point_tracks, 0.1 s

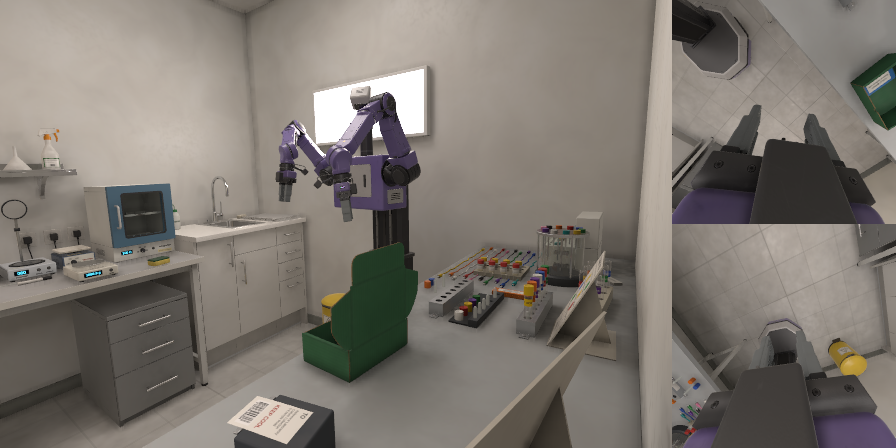R -228 -111 1618, -9 100 4, -63 -8 77, 34. L 43 -24 1293, 16 98 9, -9 11 -99, 63. Base. Camera 1262, -4 -99 -14
0: (285.8, 170.9, 1.614)
1: (286.8, 198.2, 1.597)
2: (280.4, 197.8, 1.639)
10: (341.8, 182.5, 1.282)
11: (346.3, 217.3, 1.252)
12: (347.8, 215.2, 1.334)
base: (0.000, 0.000, 0.000)

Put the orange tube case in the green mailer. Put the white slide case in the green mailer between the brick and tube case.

0: (285.8, 171.0, 1.612)
1: (286.7, 198.3, 1.596)
2: (280.4, 197.9, 1.638)
10: (341.9, 182.7, 1.281)
11: (346.4, 217.6, 1.251)
12: (347.8, 215.4, 1.333)
base: (-0.058, 0.002, -0.090)
